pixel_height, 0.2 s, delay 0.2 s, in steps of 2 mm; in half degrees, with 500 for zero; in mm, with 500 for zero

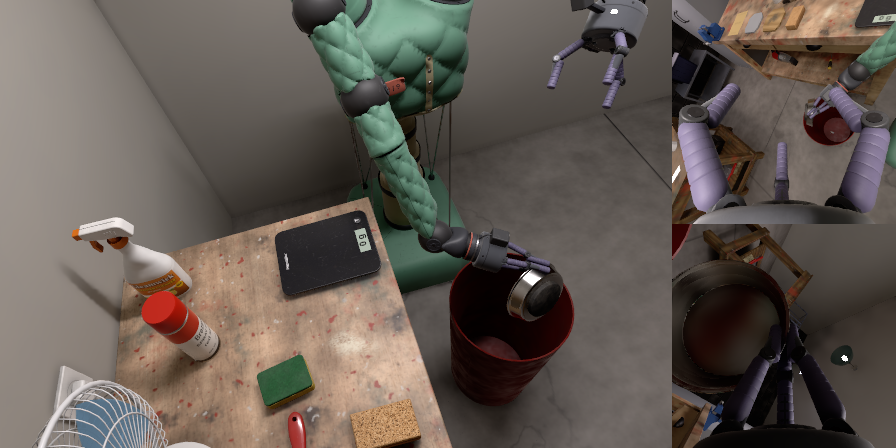R 300 929 485, 93 22 -30, 36 -30 88, 7. L 326 549 601, -44 51 -74, -82 10 56, 102. Camera 1728, -14 81 57, 98 17 0

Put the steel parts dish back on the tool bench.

R541268401508502499493 L586093589500500500500
